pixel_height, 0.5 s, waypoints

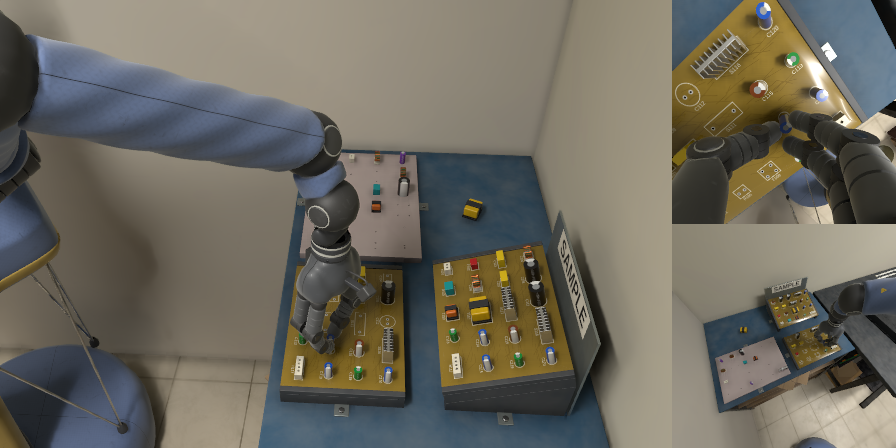R -10 874 701, -3 100 -7, -72 -7 -69, 3, tips 0 -14 177, 15 14 179, -15 9 177. Base. Camera 928, 0 67 74, 100 0 0

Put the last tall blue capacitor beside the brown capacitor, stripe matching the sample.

R327334048500496499497t500502499i500496499m500501500 B500500500
